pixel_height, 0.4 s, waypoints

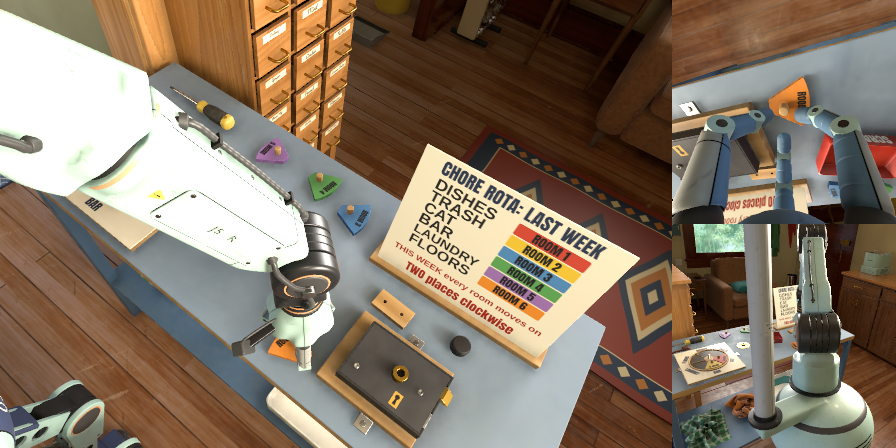R -2 665 238, 0 100 0, -17 0 99, 30, tips 0 -22 146, 19 11 147, -20 12 146. Base. Camera 724, 7 83 56, 100 -8 0

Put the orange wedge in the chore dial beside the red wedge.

R297343031500499500488t500506500i495497500m505498500
